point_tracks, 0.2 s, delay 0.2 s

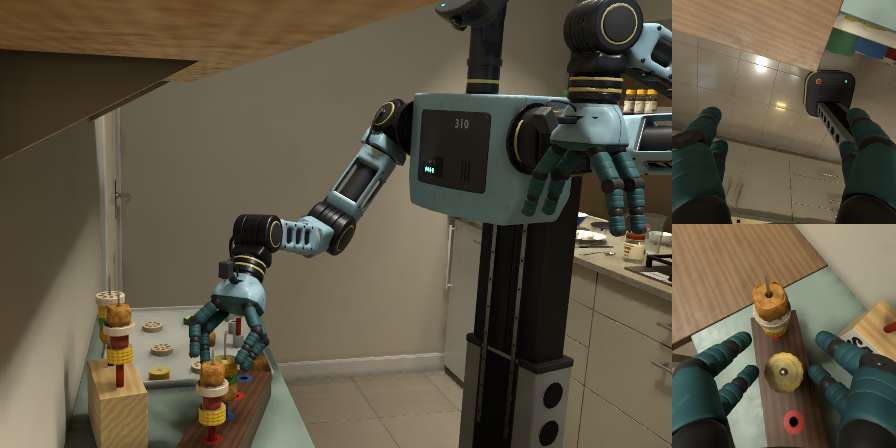R -177 206 1031, -20 86 -47, -96 -9 25, 58, tips 19 -38 131, 19 37 131, -19 33 130, -19 -34 130. L 299 -12 810, -4 98 18, -50 -18 85, 112, tips 19 66 131, 19 -66 131, -19 -66 131, -19 66 131. Base. Camera 548, 4 -98 -18
0: (241.5, 285.6, 1.088)
1: (244.3, 358.9, 1.022)
2: (197.8, 351.9, 1.041)
3: (0.019, -0.038, 0.131)
4: (0.019, 0.037, 0.131)
5: (-0.019, 0.033, 0.130)
6: (-0.019, -0.034, 0.130)
10: (591.1, 113.6, 0.788)
11: (538.7, 204.8, 0.866)
12: (627.0, 223.0, 0.754)
13: (0.019, 0.066, 0.131)
14: (0.019, -0.066, 0.131)
15: (-0.019, -0.066, 0.131)
16: (-0.019, 0.066, 0.131)
base: (0.000, 0.000, 0.000)

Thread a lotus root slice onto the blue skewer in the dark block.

0: (244.0, 279.6, 1.096)
1: (247.3, 352.0, 1.030)
2: (200.5, 345.1, 1.049)
4: (0.019, 0.038, 0.131)
5: (-0.019, 0.037, 0.131)
6: (-0.019, -0.037, 0.131)
10: (591.0, 113.5, 0.788)
11: (538.6, 204.7, 0.866)
12: (627.0, 222.8, 0.754)
